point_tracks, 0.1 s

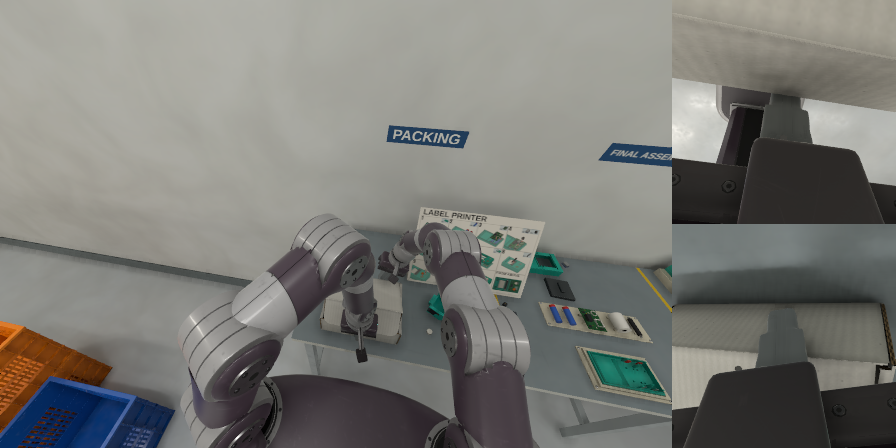R 169 199 916, -29 63 72, 94 33 9, 0. L 69 332 737, 6 66 75, 98 10 -17, 0. Base. Camera 865, 0 -71 -71
0: (395.6, 259.5, 0.829)
1: (378.0, 275.6, 0.915)
2: (383.0, 277.3, 0.917)
10: (358.4, 319.1, 0.647)
11: (361.4, 334.5, 0.736)
12: (354.8, 333.3, 0.739)
base: (0.000, 0.000, 0.000)

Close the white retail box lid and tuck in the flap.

0: (395.5, 259.8, 0.829)
1: (377.9, 276.0, 0.914)
2: (382.9, 277.7, 0.916)
10: (358.0, 307.5, 0.658)
11: (362.8, 321.3, 0.751)
12: (356.3, 320.3, 0.755)
